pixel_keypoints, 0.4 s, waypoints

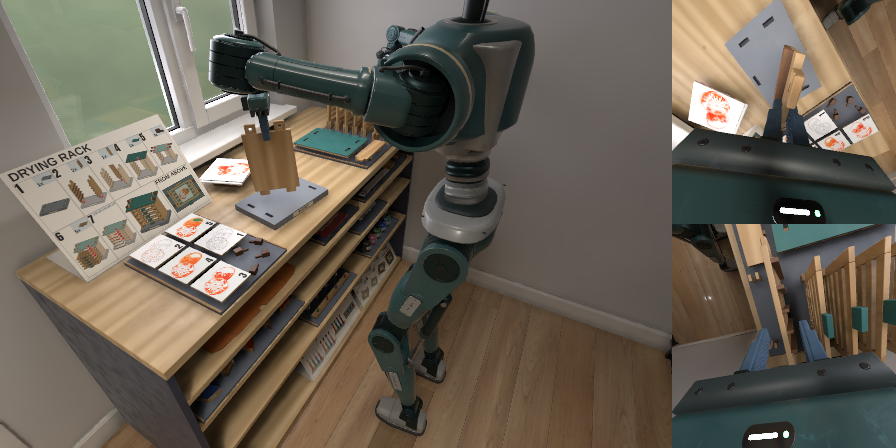R 209 -535 1500, -11 90 41, -86 -29 42, 42. L -192 -246 1018, 7 78 62, 11 61 -78, 8. Base. Camera 654, -2 -80 -60

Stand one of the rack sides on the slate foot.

R555254500557304500543301500 L409317481414385485419380477 B500500500
